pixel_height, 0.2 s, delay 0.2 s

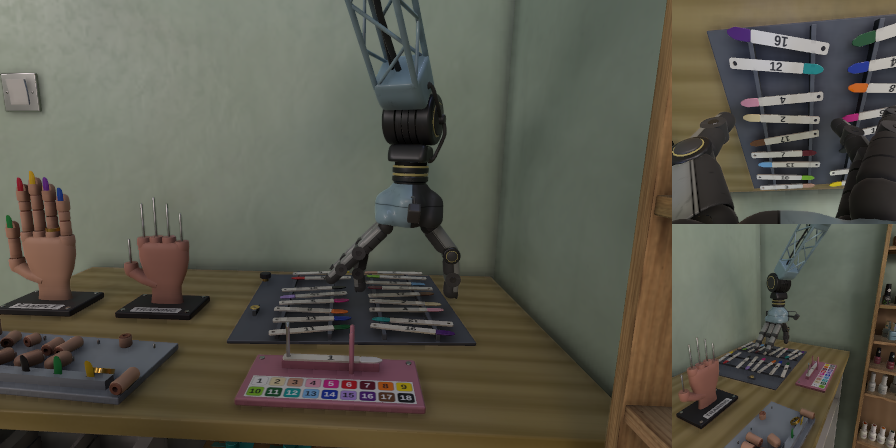R 120 228 676, -2 100 -1, -99 -2 14, 133, tips 0 -79 176, 30 125 157, 0 77 178, -30 125 157. Base. Camera 284, 0 18 98, 100 0 0

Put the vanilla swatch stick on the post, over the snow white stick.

R405284049501500499501t500500500i500500500m500500500r500500500 B500500500
